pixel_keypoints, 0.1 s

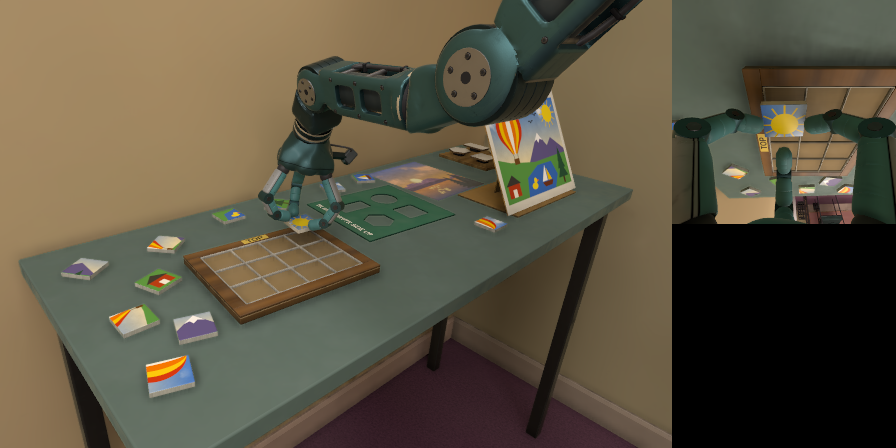R -70 -1 794, -20 93 30, 14 33 -93, 41, tips 0 -34 138, 29 17 138, -17 10 132. Base. Camera 376, 4 -91 -42

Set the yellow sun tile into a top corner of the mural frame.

R470396504457494494459506512t500511494i487492493m500500500
